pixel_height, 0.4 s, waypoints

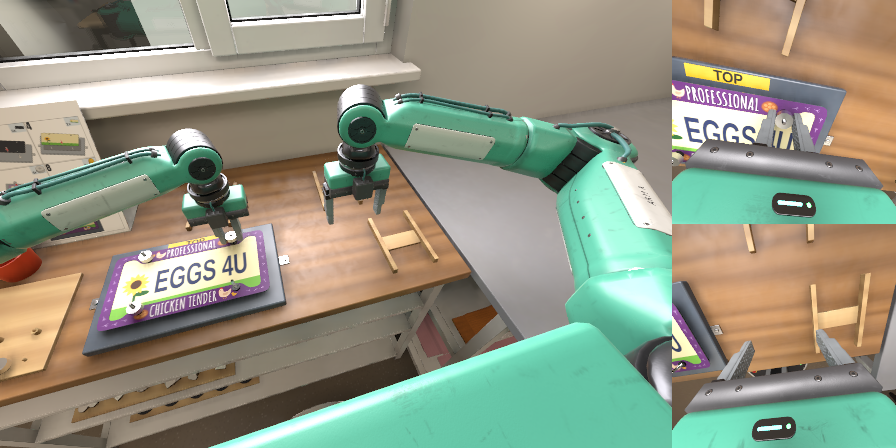R 38 406 395, 0 100 1, 96 0 27, 92. L -233 469 382, -1 100 1, 96 0 28, 24. Base. Head -16 48. Camera 523, 0 75 67, 100 0 0

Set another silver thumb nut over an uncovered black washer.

R353211117500500500500 L230236050500500500492 B500500500 E500500
